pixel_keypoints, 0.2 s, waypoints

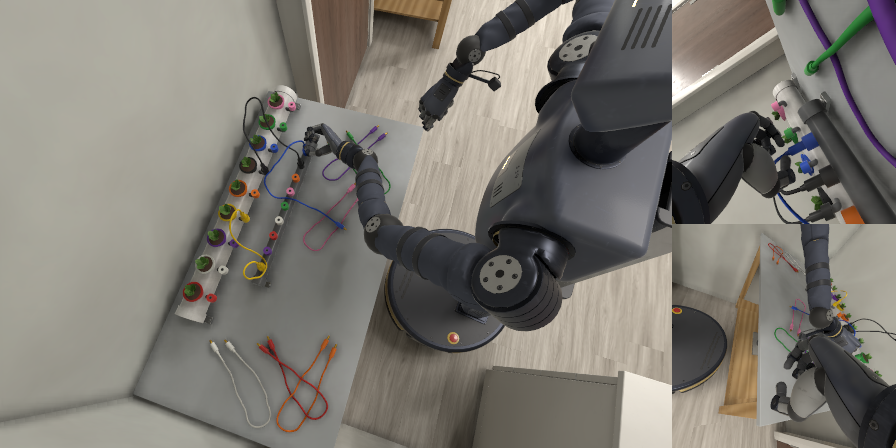R 295 -302 1112, 5 33 94, -71 68 -19, 12, tips 18 28 107, 18 66 108, 6 44 74, -10 41 66, -21 39 60. L -105 -253 1164, -97 12 20, 4 94 -33, 6, tips 17 -32 107, 18 -63 108, 6 -43 74, -10 -40 66, -22 -39 59. Base. Camera 1106, -5 -33 -94

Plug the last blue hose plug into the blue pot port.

R605311500599346499594353501t500500500i500500500m500500500r500500500l500500500 L510366484472377488473370486t500501500i500500500m500500500r500500500l501500500 B500500500
